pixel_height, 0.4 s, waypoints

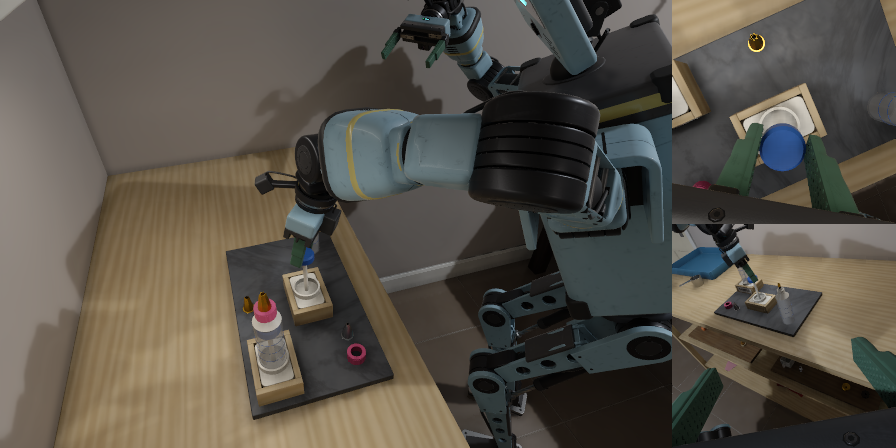R 169 333 1056, -52 44 -73, -81 1 59, 110. L -64 516 562, -22 97 7, 33 0 94, 36. Camera 662, 0 63 78, 100 1 0

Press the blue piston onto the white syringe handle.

R405056329500500500500 L302257131500500499488
